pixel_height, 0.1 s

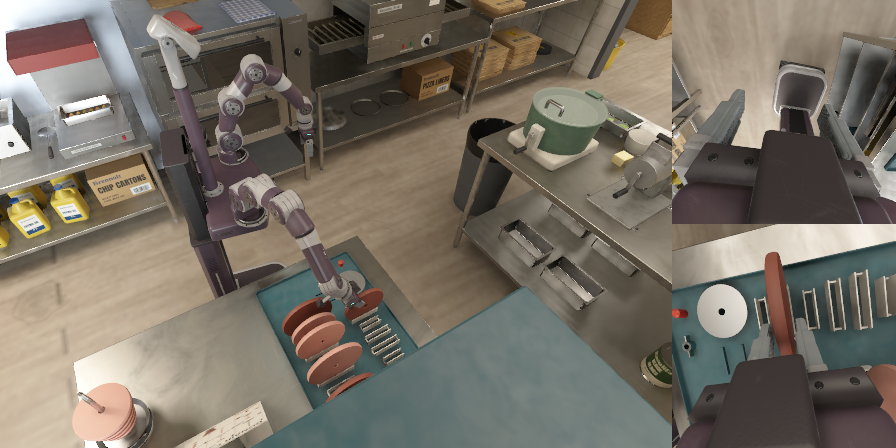R 75 1251 753, 42 87 26, 50 1 -87, 30. L -140 1169 1528, 0 100 0, 33 0 -94, 94. Base. Camera 1398, 0 75 67, 100 0 0

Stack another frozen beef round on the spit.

R356299147500500500470 L306147229 B500500500
